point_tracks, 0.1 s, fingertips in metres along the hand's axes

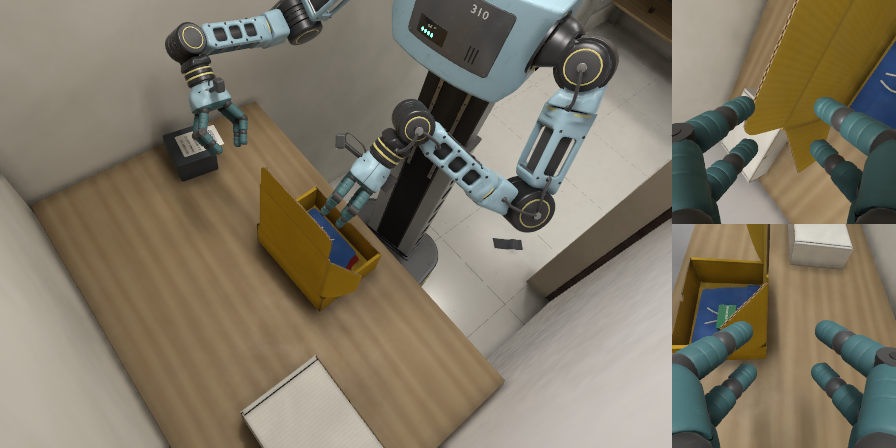R -237 -174 1024, 34 91 22, -76 41 -50, 43, tips 18 -30 131, 19 30 131, -19 30 131, -19 -30 131. L 1 -26 911, -61 70 38, 17 -35 92, 41, tips 19 29 131, 19 -28 131, -19 -28 131, -19 29 131. Base. Camera 1129, 12 -50 -86
0: (204.4, 89.6, 0.998)
1: (239.0, 138.7, 1.040)
2: (213.5, 148.0, 1.008)
3 thumb: (0.018, -0.030, 0.131)
4 index: (0.019, 0.030, 0.131)
5 middle: (-0.019, 0.030, 0.131)
6 ring: (-0.019, -0.030, 0.131)
10: (375.3, 163.5, 0.866)
11: (338.0, 204.5, 0.939)
12: (332.8, 214.7, 0.883)
13 thumb: (0.019, 0.029, 0.131)
14 index: (0.019, -0.028, 0.131)
15 middle: (-0.019, -0.028, 0.131)
16 ring: (-0.019, 0.029, 0.131)
base: (0.000, 0.000, 0.000)

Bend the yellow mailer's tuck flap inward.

0: (205.9, 95.3, 0.998)
1: (238.3, 144.6, 1.051)
2: (215.6, 153.7, 1.010)
10: (370.8, 159.2, 0.866)
11: (334.7, 202.1, 0.937)
12: (326.9, 209.5, 0.881)
14 index: (0.019, -0.029, 0.131)
15 middle: (-0.019, -0.029, 0.131)
